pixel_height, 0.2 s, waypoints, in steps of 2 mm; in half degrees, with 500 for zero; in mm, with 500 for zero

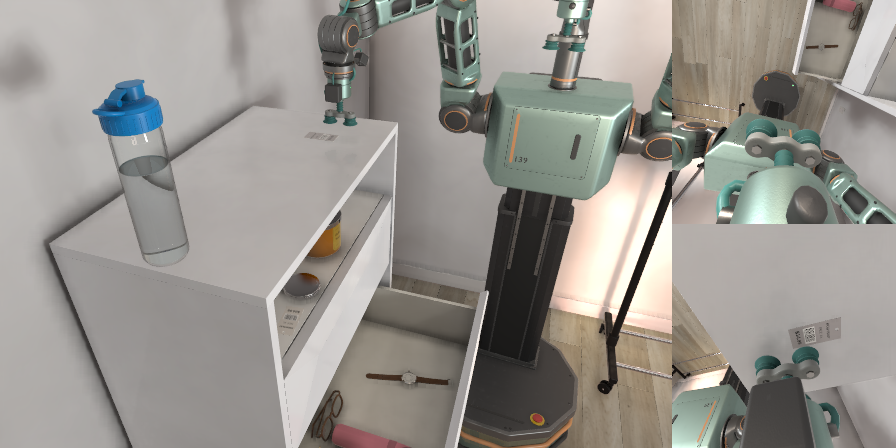R -2 425 1077, 0 100 -1, -93 0 36, 40. L 448 266 1037, 0 100 0, -91 0 41, 40. Camera 1794, -1 54 84, 100 3 0

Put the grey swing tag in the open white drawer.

R326123681 L562048764
